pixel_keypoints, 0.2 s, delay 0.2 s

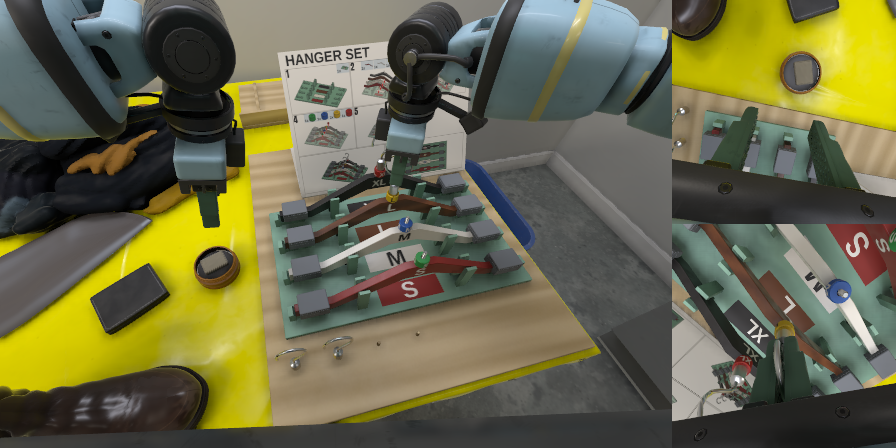R 105 -82 515, 0 62 79, -25 76 -60, 4. L -173 -29 415, -22 64 74, -23 -77 60, 48. Base. Head -2 52. Camera 535, 0 -61 -79

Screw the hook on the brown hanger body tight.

R573332499560421496559432502 L365355500
